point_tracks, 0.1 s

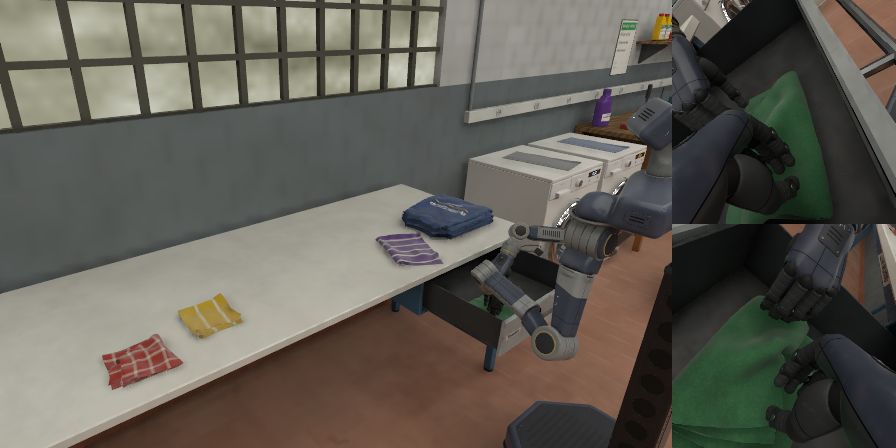R 616 252 1737, 1 91 41, -76 27 -59, 21, tips 15 29 124, 21 65 125, 4 65 125, -13 66 122, -27 68 109. L 561 314 1616, 1 91 41, -64 32 -70, 9, tips 15 -35 124, 21 -60 125, 4 -59 125, -13 -60 122, -28 -62 109. Base. Camera 1611, 0 -92 -40
0: (501.7, 261.8, 1.688)
1: (500.4, 287.6, 1.750)
2: (494.4, 291.5, 1.725)
3: (0.015, 0.029, 0.124)
4: (0.021, 0.065, 0.125)
5: (0.004, 0.065, 0.125)
6: (-0.013, 0.066, 0.122)
7: (-0.027, 0.068, 0.109)
10: (498.7, 282.8, 1.567)
11: (492.3, 313.9, 1.606)
12: (495.6, 310.1, 1.626)
13: (0.015, -0.035, 0.124)
14: (0.021, -0.060, 0.125)
15: (0.004, -0.059, 0.125)
16: (-0.013, -0.060, 0.122)
17: (-0.028, -0.062, 0.109)
base: (0.000, 0.000, 0.000)

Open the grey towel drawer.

0: (500.3, 264.7, 1.688)
1: (499.0, 290.4, 1.749)
2: (492.9, 294.3, 1.725)
3: (0.015, 0.028, 0.124)
5: (0.004, 0.066, 0.125)
10: (498.6, 283.6, 1.568)
11: (492.7, 314.0, 1.611)
12: (494.9, 311.4, 1.625)
13: (0.016, -0.044, 0.122)
14: (0.021, -0.056, 0.124)
15: (0.004, -0.058, 0.124)
17: (-0.027, -0.062, 0.109)
